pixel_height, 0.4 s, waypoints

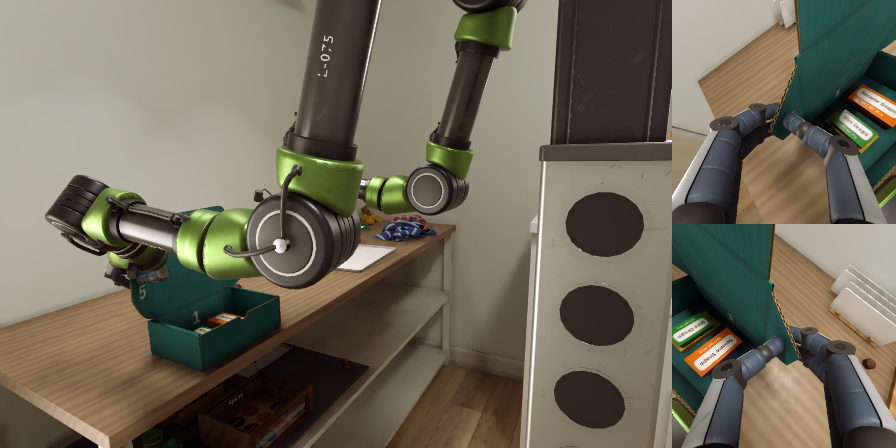R -232 232 999, -79 61 4, -19 -31 93, 0, tips 0 -7 144, 12 8 146, -12 10 147. L -381 233 752, -41 61 68, 91 30 27, 0, tips 0 7 143, 12 -8 145, -12 -10 146. Base. Camera 407, -1 18 98, 100 3 0

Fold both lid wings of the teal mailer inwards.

R244247173487527501500t500512495i500490496m500486494 L147278172507474488500t500492496i500507497m500510496 B500500500
